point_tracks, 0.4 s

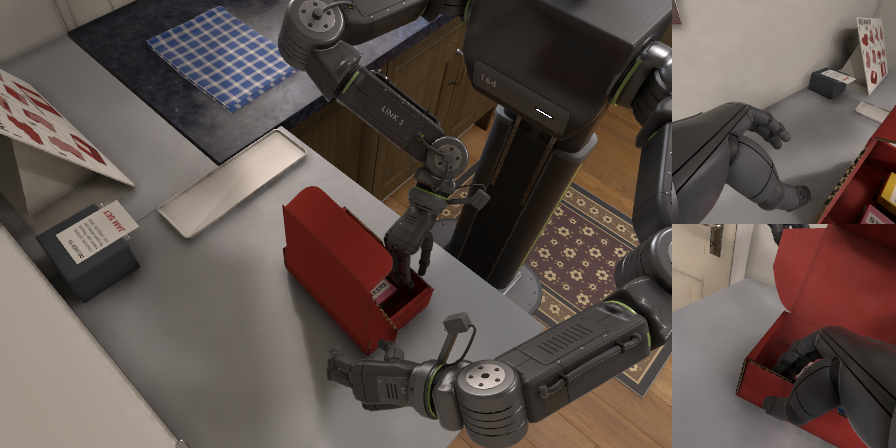R 131 86 905, 12 83 55, -75 44 -49, 22, tips 13 22 104, 20 57 105, 5 57 105, -8 34 56, -18 33 50. L 33 170 723, -21 -16 97, 96 -20 17, 50, tips 12 -8 104, 20 -71 105, 6 -71 105, -9 -34 56, -18 -33 50. Base. Camera 841, 2 -57 -82
0: (409.8, 214.5, 0.840)
1: (421.7, 268.2, 0.916)
2: (404.5, 280.5, 0.895)
3: (0.013, 0.022, 0.104)
4: (0.020, 0.057, 0.105)
5: (0.005, 0.057, 0.105)
6: (-0.008, 0.034, 0.056)
7: (-0.018, 0.033, 0.050)
10: (386.6, 390.5, 0.607)
11: (384.7, 343.3, 0.729)
12: (334.8, 356.0, 0.717)
13: (0.012, -0.008, 0.104)
14: (0.020, -0.071, 0.105)
15: (0.006, -0.071, 0.105)
16: (-0.009, -0.034, 0.056)
17: (-0.018, -0.033, 0.050)
base: (0.000, 0.000, 0.000)

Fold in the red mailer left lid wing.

0: (409.6, 214.6, 0.840)
1: (418.7, 270.3, 0.912)
2: (407.3, 278.5, 0.898)
3: (0.013, 0.029, 0.104)
4: (0.020, 0.048, 0.105)
5: (0.005, 0.049, 0.105)
6: (-0.008, 0.034, 0.055)
10: (386.3, 390.1, 0.607)
11: (384.4, 342.9, 0.729)
12: (334.6, 355.5, 0.717)
